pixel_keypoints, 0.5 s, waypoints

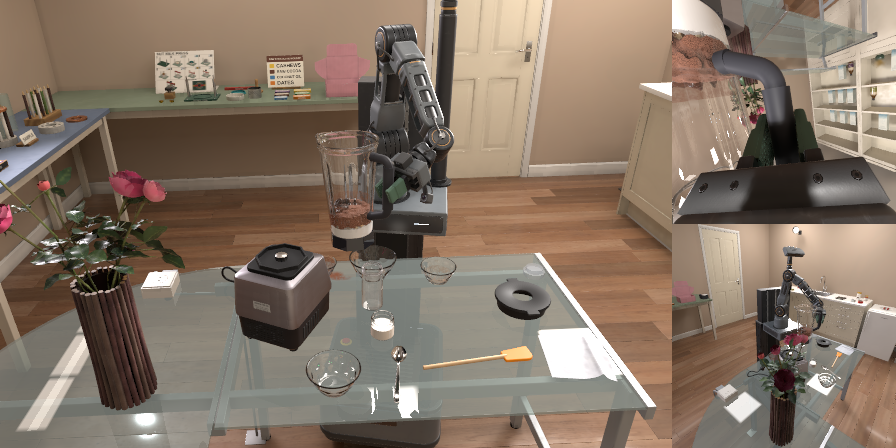R 120 -76 1259, -70 65 -31, 63 35 -69, 27. Base. Camera 927, -3 -89 -45

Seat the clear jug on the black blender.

R525425453479460473482465485 B500500500
